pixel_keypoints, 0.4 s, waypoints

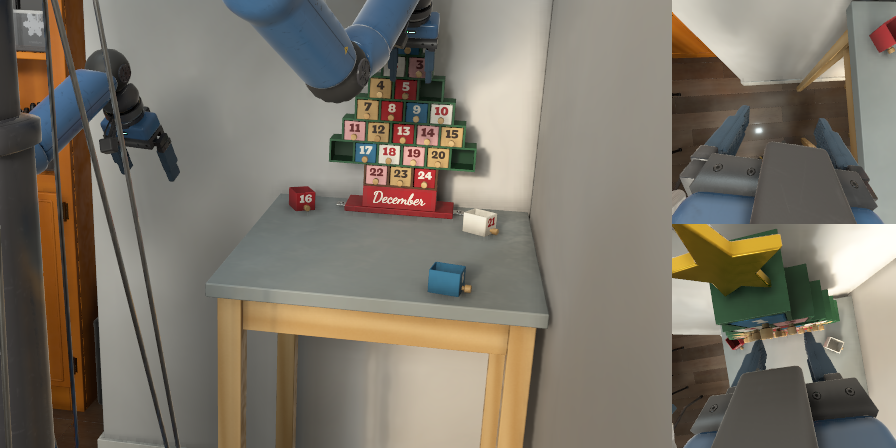R 142 -286 1638, 4 69 72, 99 8 -13, 56. L -350 -103 1620, 16 70 70, 92 14 -36, 94. Base. Camera 1259, 4 -95 -30

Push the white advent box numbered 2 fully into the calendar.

R584198489563278492607283487 L293342501339422501288411501 B500500500
